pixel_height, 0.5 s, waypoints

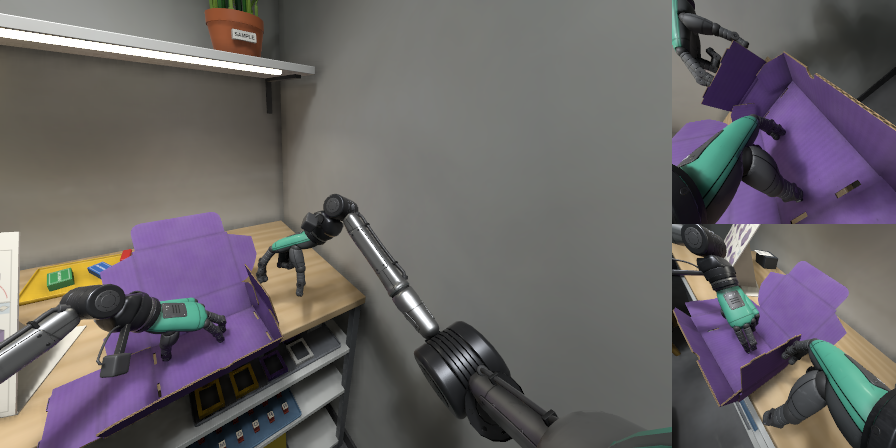R -103 367 462, -12 95 -27, -92 -1 39, 83, tips 15 -2 125, 24 97 125, 6 96 125, -10 40 66, -22 39 59. L -272 474 378, -11 98 19, -82 2 -57, 84, tips 12 2 125, 22 -98 126, 7 -97 126, -10 -40 59, -21 -40 53. Base. Head -26 17. Camera 491, 3 41 91, 100 -6 0

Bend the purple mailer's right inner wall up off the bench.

R279268161519462495499t500500500i501499501m500500500r500500500l500500499 L193348008499500500505t503503499i502499500m500497499r500499503l500500503 B500500500
